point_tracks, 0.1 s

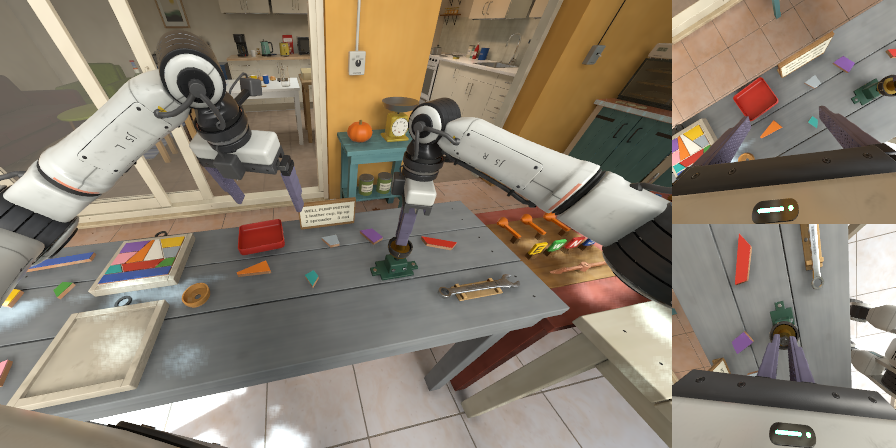R 156 29 530, 0 75 67, -17 66 -73, 16. L -146 -50 482, 7 48 88, 98 14 -16, 128. Base. Head 13 42. Camera 502, 0 -75 -67
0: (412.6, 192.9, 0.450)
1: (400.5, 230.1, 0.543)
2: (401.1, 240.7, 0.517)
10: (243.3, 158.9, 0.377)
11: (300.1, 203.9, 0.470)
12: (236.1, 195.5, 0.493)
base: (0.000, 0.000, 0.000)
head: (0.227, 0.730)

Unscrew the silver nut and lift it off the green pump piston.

0: (412.5, 192.9, 0.450)
1: (397.9, 230.7, 0.542)
2: (403.7, 240.0, 0.519)
